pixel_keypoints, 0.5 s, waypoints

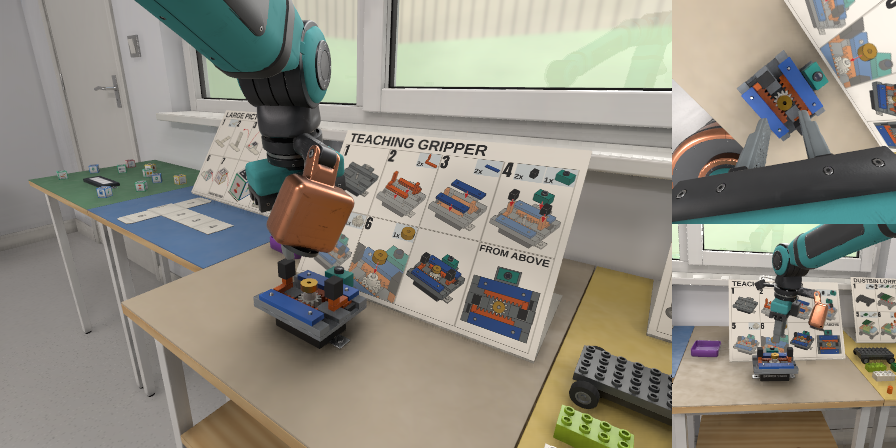R -43 26 523, 5 86 50, 89 -27 37, 36. Camera 351, -1 -94 -35

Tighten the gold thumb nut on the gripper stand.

R434350334429496412487455413
